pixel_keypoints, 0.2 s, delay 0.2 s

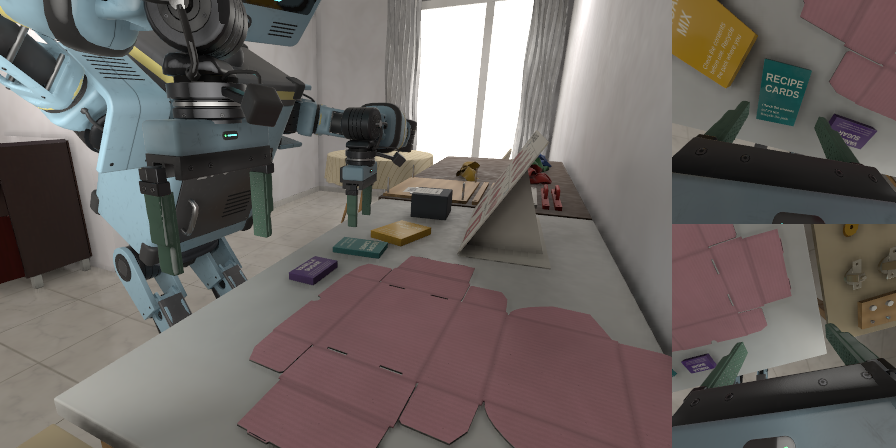R -116 17 387, 0 96 29, -52 25 -82, 110. L 56 -20 885, 0 95 30, -37 28 -89, 92. Base. Camera 331, 0 -96 -30

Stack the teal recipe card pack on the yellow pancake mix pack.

R375343500 L525447526
